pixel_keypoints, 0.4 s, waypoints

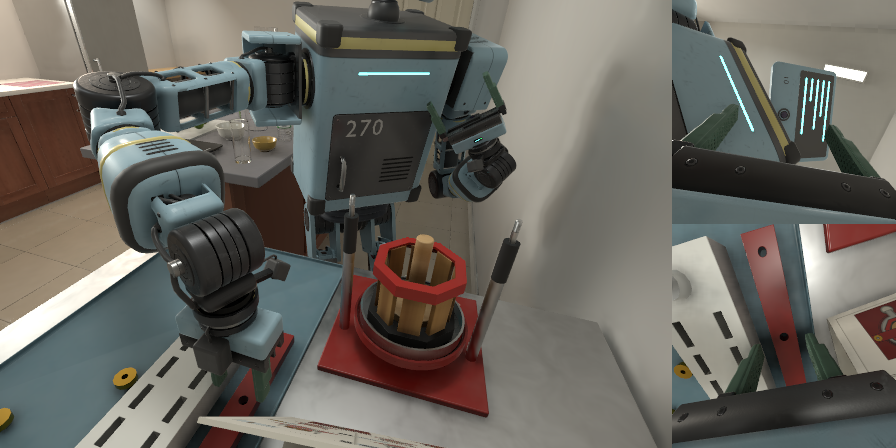R -125 206 430, -4 87 50, 95 19 -26, 54. L 258 -275 696, -58 -69 -43, 77 -29 -57, 110. Base. Camera 1337, 3 -86 -50

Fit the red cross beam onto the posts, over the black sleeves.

R396665540 L642373500
